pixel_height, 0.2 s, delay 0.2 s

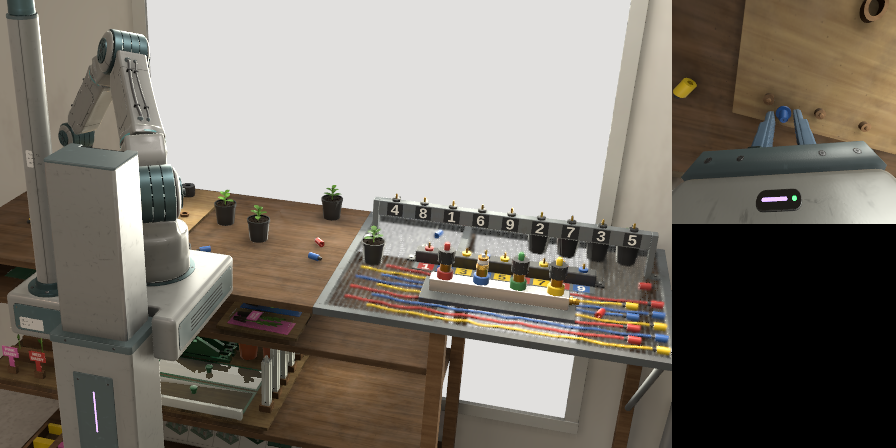R -621 929 2114, 1 100 -1, 99 -1 13, 27. Base. Camera 962, 1 40 92, 100 -3 0

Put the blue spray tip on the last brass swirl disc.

R084219027500500500500 B500500500
